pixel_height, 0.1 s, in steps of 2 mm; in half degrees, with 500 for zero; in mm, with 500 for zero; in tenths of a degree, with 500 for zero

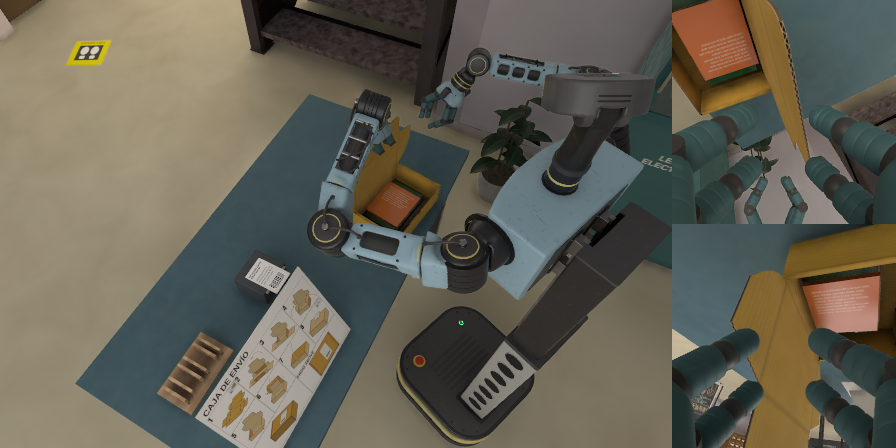R 254 1075 1071, -53 83 -17, 54 18 -82, 28, tips 19 -22 131, 19 22 131, -19 22 131, -19 -21 131. L 71 960 891, 6 91 41, -62 -29 73, 28, tips 18 22 131, 19 -22 131, -19 -22 131, -19 22 131. Base. Camera 2121, -3 84 54, 100 4 0

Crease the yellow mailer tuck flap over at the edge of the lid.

R429119523500500500501t500500499i500500500m500500500r500500500 L367132585504502499499t500500500i500500500m500500500r500500500 B500500500
